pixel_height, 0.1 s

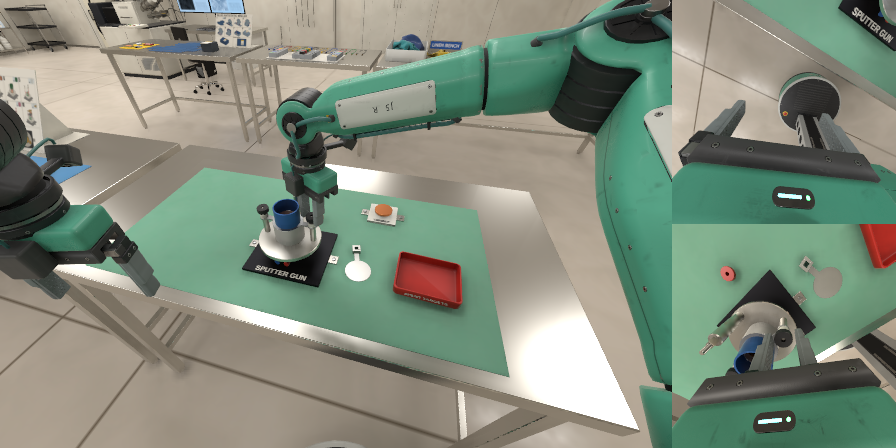R -51 366 426, 0 100 0, 70 0 -71, 32. L -306 296 199, 0 100 0, 100 0 3, 110. Camera 503, 0 68 74, 100 0 0

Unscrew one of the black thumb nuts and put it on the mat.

R311214137500500500472 L102286207500500500500
